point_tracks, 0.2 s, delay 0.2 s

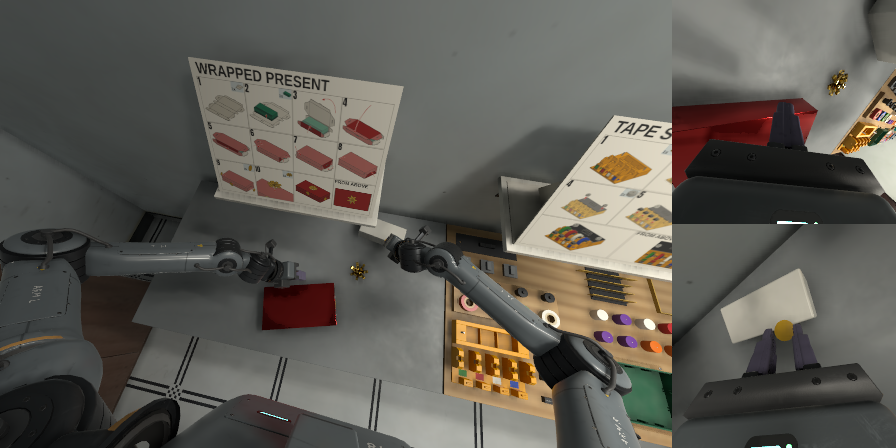R 202 68 827, -2 -9 100, 82 56 7, 26. L -118 178 794, 50 30 81, 87 -24 -44, 0. Base. Camera 890, 0 -38 -92
0: (402.0, 249.1, 0.707)
1: (386.4, 238.5, 0.825)
2: (396.8, 245.7, 0.828)
10: (275.8, 270.4, 0.696)
11: (302.9, 274.6, 0.789)
12: (298.2, 275.4, 0.798)
base: (0.000, 0.000, 0.000)

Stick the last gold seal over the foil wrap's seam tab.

0: (400.6, 266.6, 0.704)
1: (388.0, 240.9, 0.803)
2: (392.9, 250.7, 0.821)
10: (275.8, 270.4, 0.696)
11: (302.9, 274.5, 0.790)
12: (298.2, 275.4, 0.798)
